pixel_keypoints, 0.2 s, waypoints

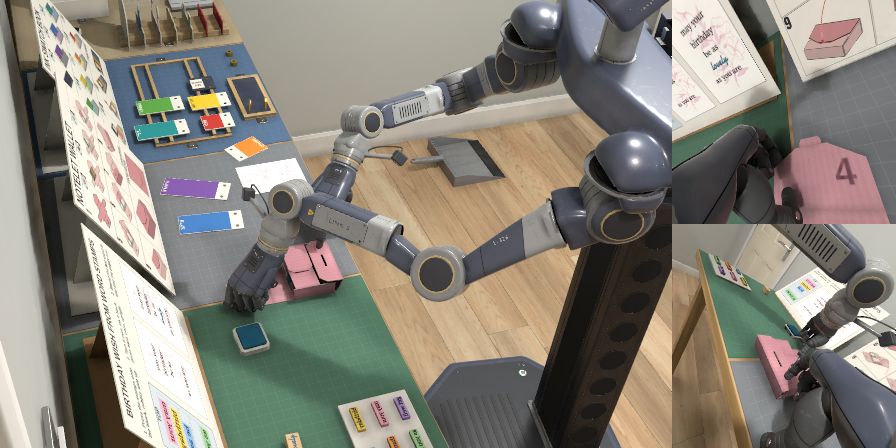R -14 20 1827, -16 88 45, -40 36 -84, 49, tips 15 3 124, 15 91 125, 6 43 75, -10 40 66, -21 39 60. L -155 147 1724, 9 67 74, 75 -54 39, 19, tips 17 -23 106, 17 -70 106, 6 -43 74, -10 -40 66, -21 -39 59. Base. Camera 2055, 5 -75 -66

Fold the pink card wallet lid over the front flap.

R501436501498506500485524503t501500500i500498501m500500500r500500500l500500500 L408555501428605502409624501t500500500i500499502m500500500r500500500l500500499 B500500500
